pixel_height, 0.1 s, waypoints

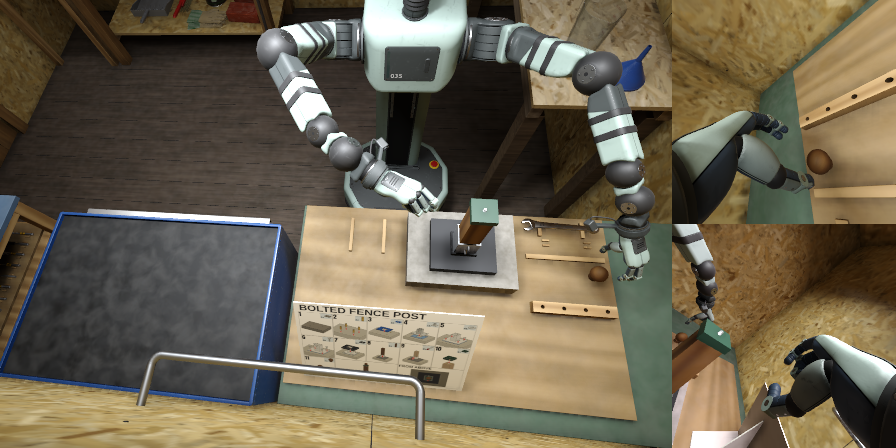R 117 749 338, 50 79 -36, 65 -61 -45, 20, tips 14 17 90, 14 62 92, 5 36 62, -8 34 56. L 618 998 283, 1 100 1, -38 0 92, 64, tips 13 -1 105, 20 -78 105, 5 -78 105, -8 -34 56. Base. Camera 1136, -8 92 39, 100 9 0

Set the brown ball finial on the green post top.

R422209387501500500501t500500500m500500500r500500499 L612264118500505497499t500500500i500500500m500501500r499500500 B500500500
